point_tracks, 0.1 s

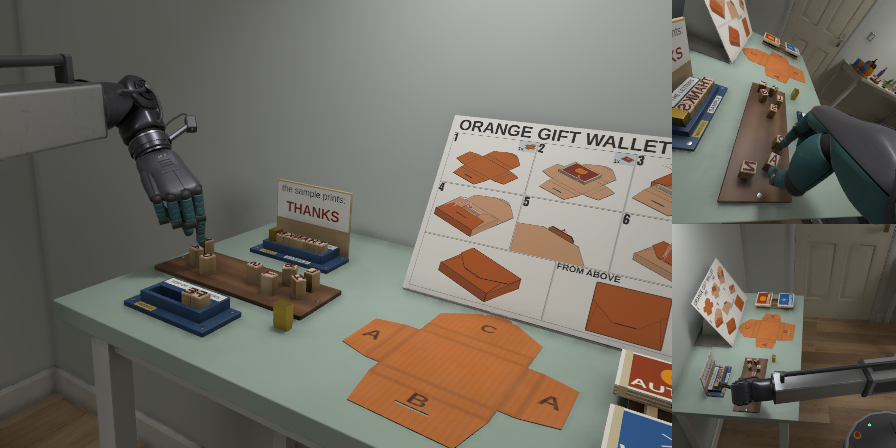R -228 13 864, 11 91 40, 60 26 -76, 15, tips 15 24 122, 15 72 123, 7 36 87, -9 31 78, -18 32 70. Base. Camera 343, 6 -95 -29
0: (175.5, 159.5, 0.815)
1: (188.6, 228.0, 0.877)
2: (197.3, 234.0, 0.850)
3: (0.015, 0.024, 0.122)
4: (0.015, 0.072, 0.123)
5: (0.007, 0.036, 0.087)
6: (-0.009, 0.031, 0.078)
7: (-0.018, 0.032, 0.070)
base: (0.000, 0.000, 0.000)

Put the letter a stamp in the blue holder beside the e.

0: (175.8, 162.8, 0.817)
1: (189.0, 231.0, 0.878)
2: (197.5, 237.0, 0.852)
3: (0.015, 0.023, 0.122)
5: (0.007, 0.036, 0.086)
